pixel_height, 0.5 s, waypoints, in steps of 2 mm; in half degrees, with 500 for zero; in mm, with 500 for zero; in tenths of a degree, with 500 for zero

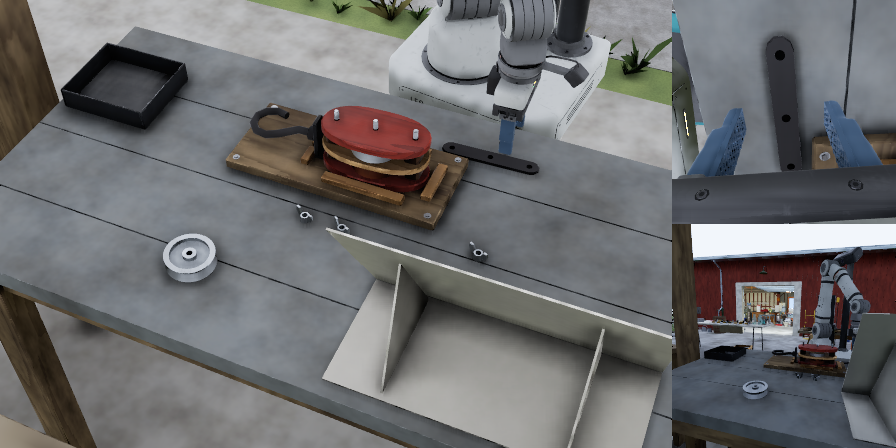R 244 1043 1154, 0 100 -1, -39 -1 -92, 60. Base. Camera 1932, -3 73 68, 100 4 0

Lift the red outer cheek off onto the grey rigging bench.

R492094486501500500549 B500500500
